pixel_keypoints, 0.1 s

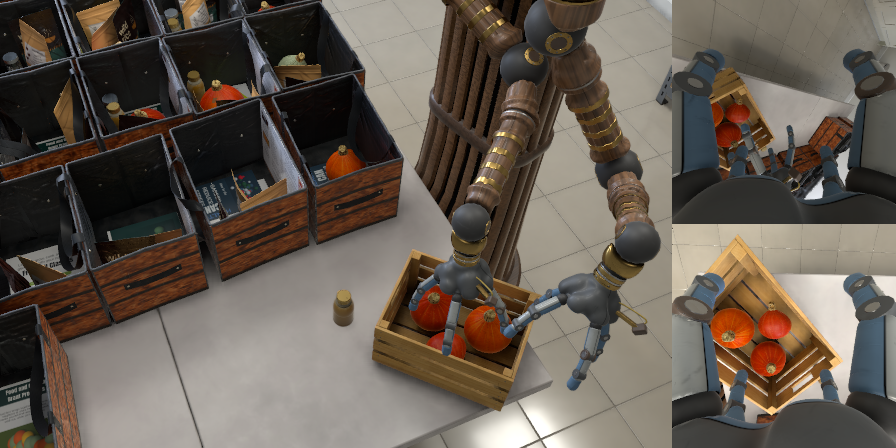R 291 219 1747, 1 79 62, -93 -22 29, 195, tips 0 -110 179, 110 0 179, 0 110 179, -110 0 178. L 457 252 1551, -44 77 46, 14 57 -81, 195, tips 0 110 179, 110 0 179, 0 -110 179, -110 0 179. Camera 1793, 1 -61 -79

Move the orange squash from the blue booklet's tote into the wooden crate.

done
